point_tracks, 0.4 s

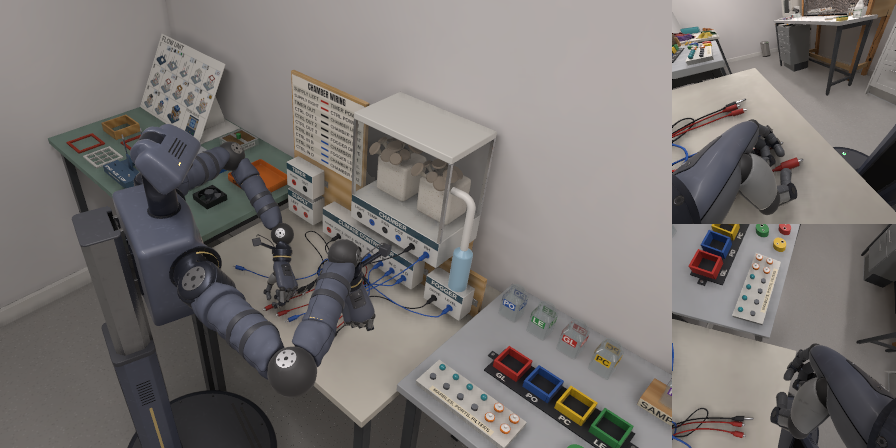R 58 226 1470, -9 36 93, 42 86 -30, 9, tips 18 30 106, 18 64 108, 7 43 74, -10 40 66, -22 39 60. L -205 251 1832, -42 85 30, -56 -51 65, 9, tips 17 -30 107, 18 -63 108, 6 -43 74, -10 -40 66, -22 -39 59. Base. Camera 2133, 1 -79 -61
0: (364.4, 301.2, 1.358)
1: (355.5, 307.4, 1.474)
2: (360.4, 317.8, 1.465)
3: (0.018, 0.030, 0.106)
4: (0.018, 0.064, 0.108)
5: (0.007, 0.043, 0.074)
6: (-0.010, 0.040, 0.066)
7: (-0.022, 0.039, 0.060)
10: (284.9, 271.3, 1.796)
11: (267.5, 300.1, 1.842)
12: (272.0, 305.6, 1.823)
13: (0.017, -0.030, 0.107)
14: (0.018, -0.063, 0.108)
15: (0.006, -0.043, 0.074)
16: (-0.010, -0.040, 0.066)
17: (-0.022, -0.039, 0.059)
base: (0.000, 0.000, 0.000)

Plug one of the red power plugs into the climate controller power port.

0: (364.5, 301.2, 1.359)
1: (355.5, 307.4, 1.474)
2: (360.4, 317.9, 1.465)
3: (0.017, 0.030, 0.106)
4: (0.017, 0.064, 0.108)
7: (-0.021, 0.039, 0.059)
10: (284.1, 276.8, 1.806)
11: (266.9, 305.4, 1.852)
12: (271.3, 310.9, 1.833)
16: (-0.010, -0.040, 0.065)
17: (-0.021, -0.039, 0.059)
